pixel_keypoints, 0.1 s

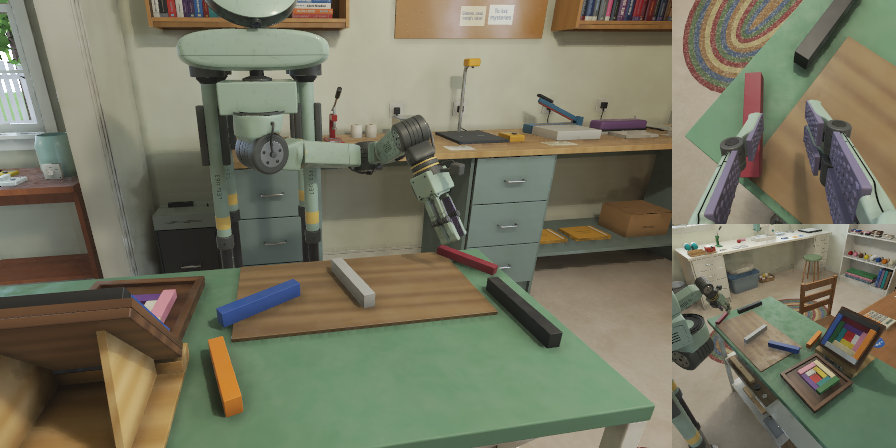R 268 17 909, 40 92 -4, -69 27 -67, 40. Camera 450, -1 -93 -37

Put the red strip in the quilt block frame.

R607435514630501524618512524
